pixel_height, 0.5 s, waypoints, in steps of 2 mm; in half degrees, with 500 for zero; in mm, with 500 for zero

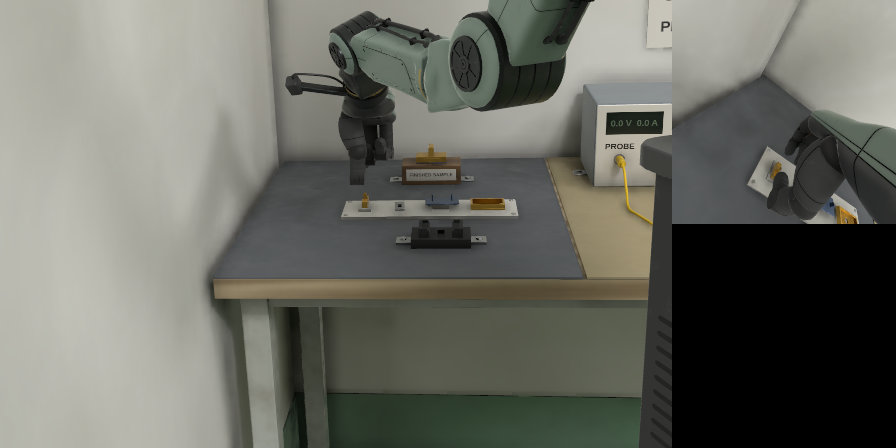R 19 426 1433, 0 100 -1, 12 1 99, 18, tips 22 31 129, 23 82 131, 8 52 90, -13 48 80. Camera 1300, -2 33 95, 100 5 0

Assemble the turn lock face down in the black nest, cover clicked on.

R364202418501500500499t500500500i500500500m500500500r500500500
